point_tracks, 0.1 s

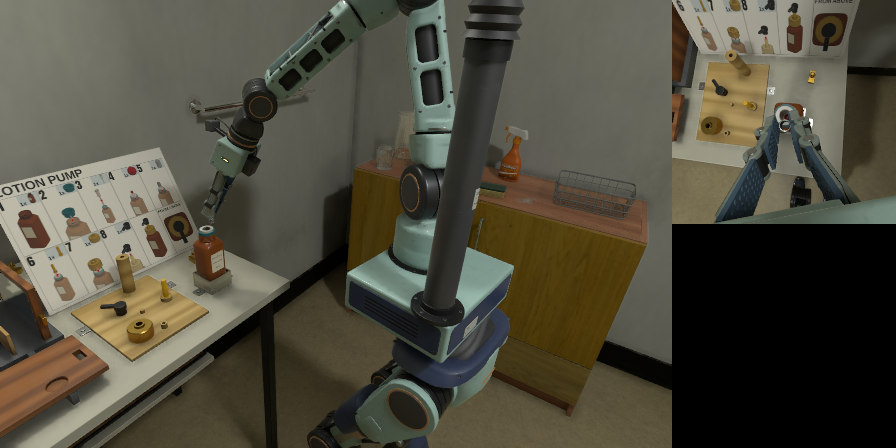R -283 -39 940, -48 73 49, 26 -42 87, 16. Camera 622, 4 -89 -45
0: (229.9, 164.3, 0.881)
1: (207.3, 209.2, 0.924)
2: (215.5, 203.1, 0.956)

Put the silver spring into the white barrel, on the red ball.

0: (228.1, 165.0, 0.883)
1: (206.1, 209.5, 0.928)
2: (213.7, 203.9, 0.956)
